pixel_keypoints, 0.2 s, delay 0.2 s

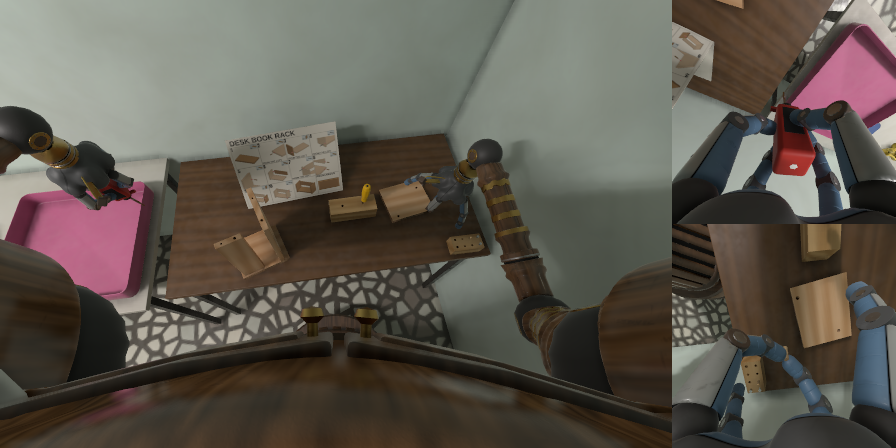R 342 -74 995, -16 38 91, 66 -64 39, 1, tips 0 -9 162, 115 0 177, -1 11 162, -115 0 177. L -611 -102 775, -17 23 96, -10 96 -25, 31, tips 0 25 176, 15 -12 173, -21 -25 176, -34 13 179. Base. Camera 1078, 0 -42 -91

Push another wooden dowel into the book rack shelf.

R587426477570455480572453476t500519481i500500500m501471471r500500500 L248416499277452502280434497t505471481i474509481m511540474r555493456 B500500500
